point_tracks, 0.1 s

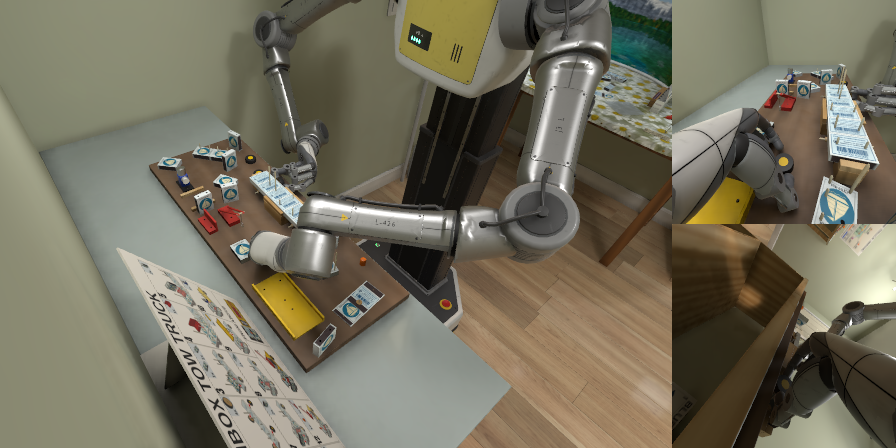R -145 -105 1000, -74 43 -52, 67 54 -51, 13, tips 16 30 122, 18 71 124, 7 48 68, -11 47 60. L -121 65 864, 9 28 96, 95 28 -17, 24, tips 15 -23 122, 17 -79 124, 7 -47 81, -11 -44 71. Base. Camera 1535, 7 -71 -70
0: (314.2, 165.6, 1.063)
1: (274.5, 178.9, 1.009)
2: (282.2, 185.2, 0.992)
3: (0.016, 0.030, 0.122)
4: (0.018, 0.071, 0.124)
5: (0.007, 0.048, 0.068)
6: (-0.011, 0.047, 0.060)
10: (266.2, 239.1, 0.749)
11: (289.3, 255.1, 0.860)
12: (271.1, 249.4, 0.867)
13: (0.015, -0.023, 0.122)
14: (0.017, -0.079, 0.124)
15: (0.007, -0.047, 0.081)
16: (-0.011, -0.044, 0.071)
base: (0.000, 0.000, 0.000)

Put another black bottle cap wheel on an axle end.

0: (313.2, 165.8, 1.061)
1: (274.9, 180.4, 1.004)
2: (279.5, 184.2, 0.994)
3: (0.016, 0.038, 0.120)
4: (0.019, 0.063, 0.121)
10: (266.3, 239.8, 0.750)
11: (289.5, 255.8, 0.861)
12: (271.0, 249.9, 0.868)
13: (0.015, -0.022, 0.122)
15: (0.007, -0.047, 0.080)
